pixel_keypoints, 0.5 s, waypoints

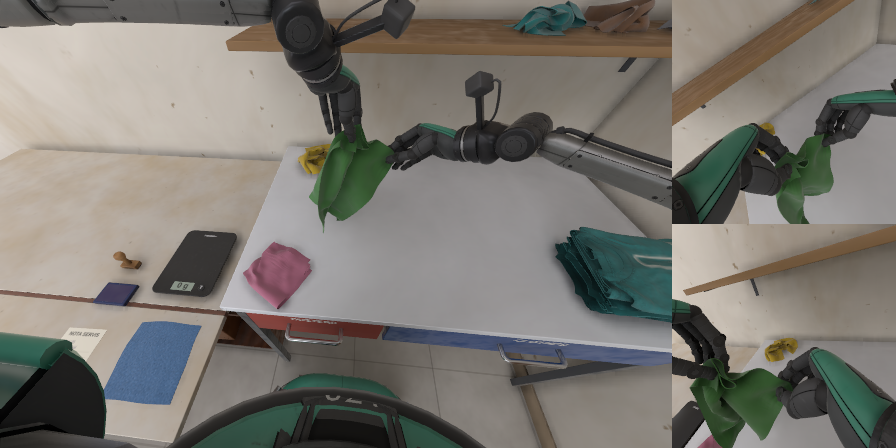R 118 -139 483, -76 38 52, 5 -77 64, 0, tips 17 47 121, 23 56 125, 4 54 123, -12 53 122, -28 55 109. L 30 -167 427, 17 67 72, -23 74 -63, 0, tips 16 -46 121, 22 -60 126, 5 -59 125, -13 -52 121, -27 -54 109. Base. Head 6 46. Camera 1353, -1 -65 -76

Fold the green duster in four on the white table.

R642294342581378390578370393t502520489i497484494m501496498r500499500l500499500 L507264516524377493526366502t502479490i498519492m500509496r500500500l500500500 B500500500
